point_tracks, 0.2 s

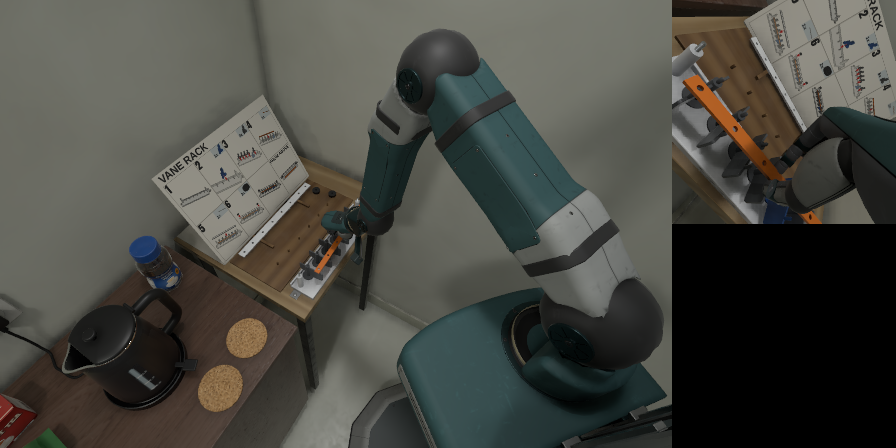R 13 30 977, 17 37 91, -86 -41 32, 3, tips 16 33 124, 16 58 125, 7 45 64. Base. Camera 878, 0 -62 -79
0: (331.9, 217.1, 0.867)
1: (343.3, 236.0, 0.973)
2: (336.0, 232.5, 0.980)
3: (0.016, 0.033, 0.124)
4: (0.016, 0.058, 0.125)
5: (0.007, 0.045, 0.064)
base: (0.000, 0.000, 0.000)

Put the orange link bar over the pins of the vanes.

0: (332.9, 217.3, 0.867)
1: (343.6, 235.9, 0.974)
2: (337.3, 232.8, 0.980)
3: (0.015, 0.039, 0.123)
4: (0.017, 0.051, 0.123)
